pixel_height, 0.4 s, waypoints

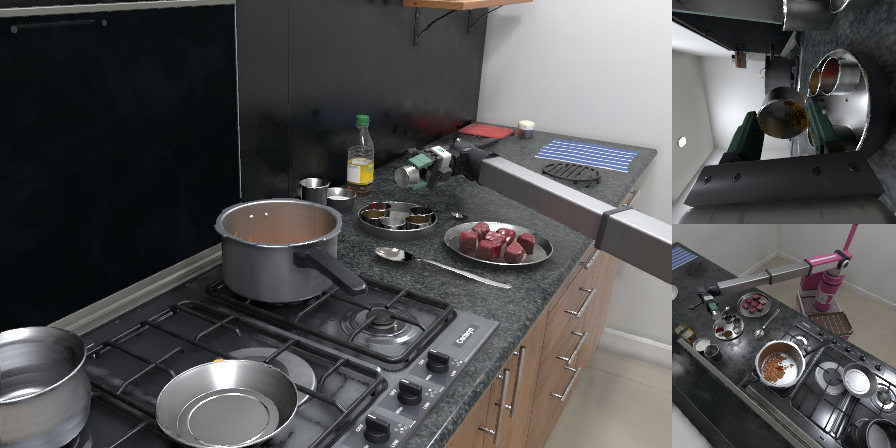R 212 509 1605, -78 9 -62, -11 96 27, 55. Camera 622, 1 38 93, 100 -3 0

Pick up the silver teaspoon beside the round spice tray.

R413173113504499504494
